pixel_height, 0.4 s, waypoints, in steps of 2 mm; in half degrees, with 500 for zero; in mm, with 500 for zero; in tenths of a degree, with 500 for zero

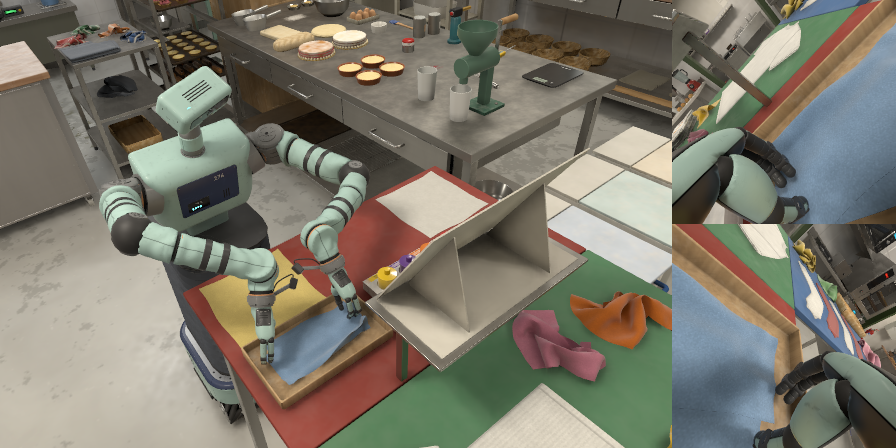R -230 962 742, -12 99 -3, 10 -2 -100, 39, tips 12 13 105, 18 65 106, 3 65 106. L -44 962 854, 0 100 -1, -65 1 76, 20, tips 13 -23 104, 18 -56 105, 3 -55 105. Base. Camera 1828, -4 62 78, 100 7 0

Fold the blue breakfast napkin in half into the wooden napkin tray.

R267351430501500500500t500500500i500499500m500499500 L345310433500500500501t500500500i500500501 B500499500
